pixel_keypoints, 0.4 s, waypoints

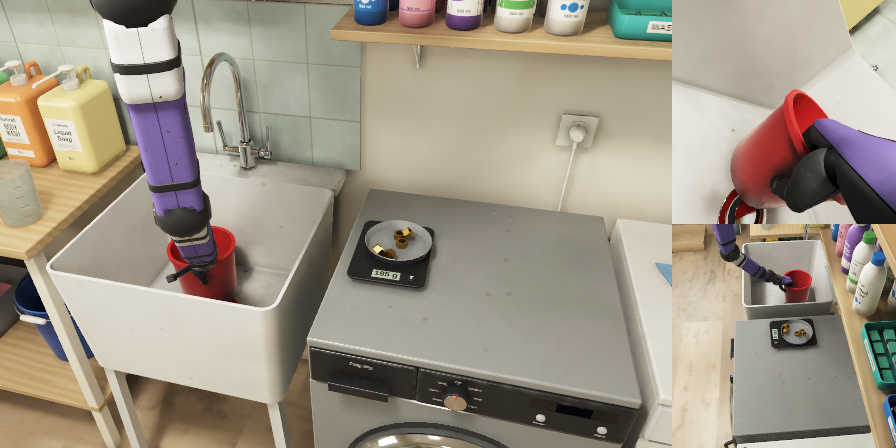R -358 148 1505, 11 70 70, -48 -58 66, 2, tips 16 39 122, 22 57 122, 4 53 123, -12 51 120, -26 52 106. Camera 1651, -2 -82 -58

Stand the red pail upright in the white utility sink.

R354531494371587485364564503t498476500i500519502m500522500r500529500l498524501
